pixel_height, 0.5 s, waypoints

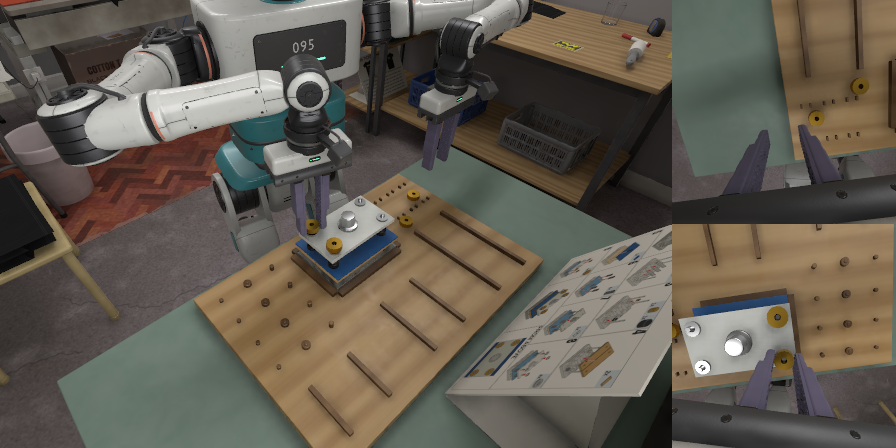R -37 498 522, 0 100 0, -90 0 -44, 27. L 228 516 752, 0 100 0, -74 0 -68, 42. Base. Camera 619, 1 69 72, 100 -1 0

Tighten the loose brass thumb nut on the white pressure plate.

R310222121500626500494 L434158103 B500500500
